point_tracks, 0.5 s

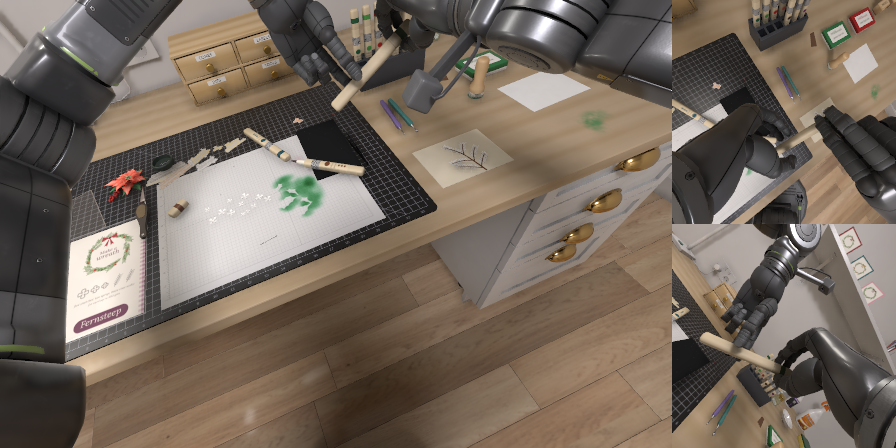R 85 -253 414, 2 -13 99, -65 -75 -9, 11, tips 15 33 124, 24 58 126, 6 60 125, -10 43 56, -22 42 51. L 25 -205 432, 68 73 8, -8 19 -98, 30, tips 15 -24 124, 24 -69 125, 6 -69 126, -10 -40 66, -21 -40 59. Camera 388, -14 -60 -79
0: (421.7, -27.5, 0.295)
1: (406.3, 41.8, 0.415)
2: (391.5, 22.9, 0.412)
3: (0.015, 0.033, 0.124)
4: (0.024, 0.058, 0.126)
5: (0.006, 0.060, 0.125)
6: (-0.010, 0.043, 0.056)
7: (-0.022, 0.042, 0.051)
10: (293.7, 6.7, 0.423)
11: (352.8, 69.4, 0.408)
12: (353.7, 79.6, 0.457)
13: (0.015, -0.024, 0.124)
14: (0.024, -0.069, 0.125)
15: (0.006, -0.069, 0.126)
16: (-0.010, -0.040, 0.066)
17: (-0.021, -0.040, 0.059)

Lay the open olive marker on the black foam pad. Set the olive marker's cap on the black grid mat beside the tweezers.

0: (421.5, -27.6, 0.295)
1: (403.5, 38.3, 0.414)
2: (393.9, 26.2, 0.413)
3: (0.017, 0.054, 0.117)
4: (0.021, 0.048, 0.122)
5: (0.006, 0.050, 0.120)
6: (-0.011, 0.043, 0.056)
10: (298.3, 4.4, 0.421)
11: (357.9, 67.5, 0.408)
12: (358.2, 77.4, 0.455)
13: (0.015, -0.025, 0.124)
14: (0.024, -0.068, 0.125)
15: (0.006, -0.067, 0.126)
17: (-0.021, -0.039, 0.060)
